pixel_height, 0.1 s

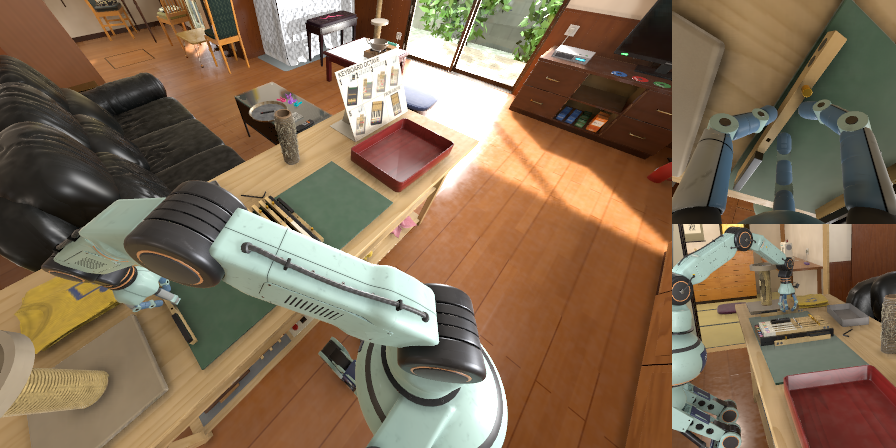R -482 635 192, -1 100 0, 69 0 72, 31, tips 0 -17 147, 23 13 147, -23 13 147. Base. Camera 673, 0 82 57, 100 0 0

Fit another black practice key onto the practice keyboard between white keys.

R165298033500500500501t500500500i500500500m500501500 B500500500
